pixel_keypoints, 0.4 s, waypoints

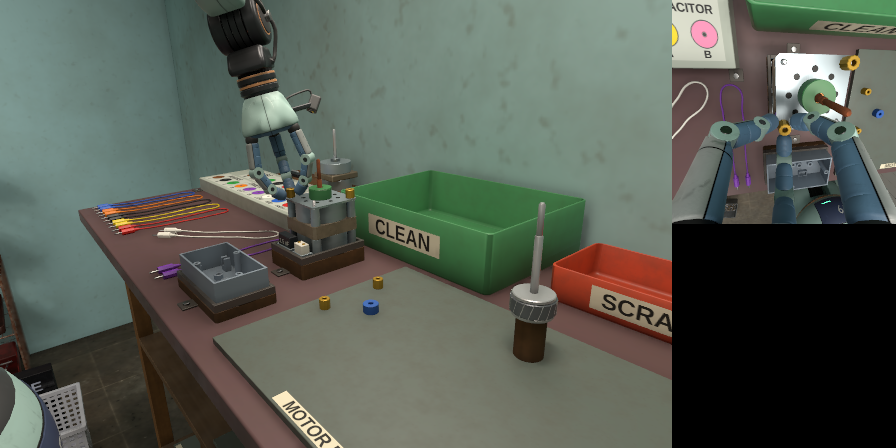R -75 -58 754, 26 93 26, 11 24 -96, 16, tips 0 -15 146, 14 8 146, -14 9 147. Base. Camera 300, -5 -95 -31

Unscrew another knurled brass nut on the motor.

R434333498454443490452447511t500504500i496498499m504497499
